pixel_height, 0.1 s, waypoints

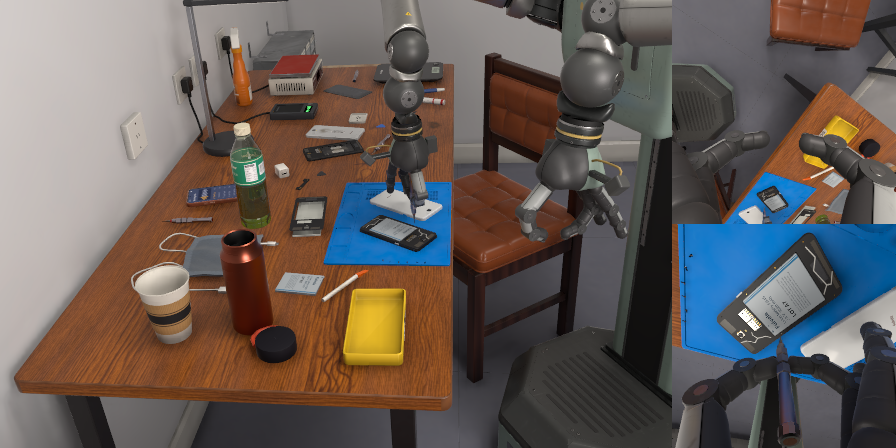R 102 702 1303, 5 100 1, -26 0 97, 5, tips 0 -13 129, 23 81 144, 0 10 131, -23 81 144. L 266 553 884, -17 98 -8, -91 -18 -37, 26, tips 0 23 129, 23 -102 129, 0 -21 131, -23 -102 129. Base. Camera 770, -4 49 87, 100 8 0

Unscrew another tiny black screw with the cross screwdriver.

R413200068500534500495t500521484i500501500m500467469r500501500 L553238217501500500501t500501500i500500500m500500500 B500500500
